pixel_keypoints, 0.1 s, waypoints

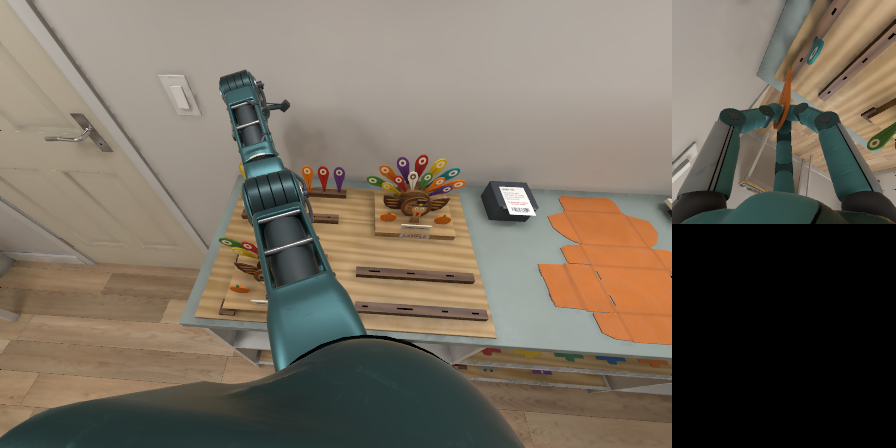R -239 -228 770, -24 42 87, -7 89 -45, 0, tips 0 -11 151, 5 3 151, -5 3 152. Base. Head 20 54. Camera 710, 0 -59 -80

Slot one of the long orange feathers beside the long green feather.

R411312463415353481411378455t500530479i466480465m536480463 E501500
